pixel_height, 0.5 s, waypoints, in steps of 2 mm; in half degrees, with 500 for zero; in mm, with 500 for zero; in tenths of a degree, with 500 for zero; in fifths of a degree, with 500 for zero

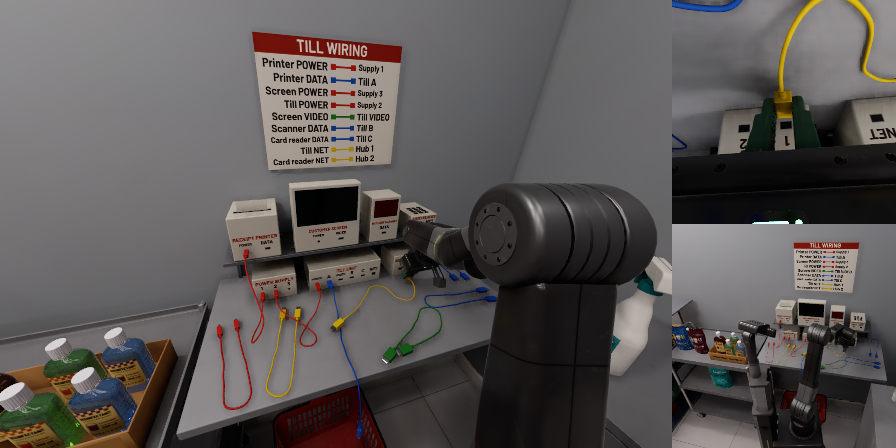R 244 467 626, -14 86 49, -96 0 -27, 15. Base. Head 60 24. Camera 1426, 0 41 91, 100 0 0

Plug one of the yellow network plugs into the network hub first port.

R405270480500500500485 B500500500 E499500
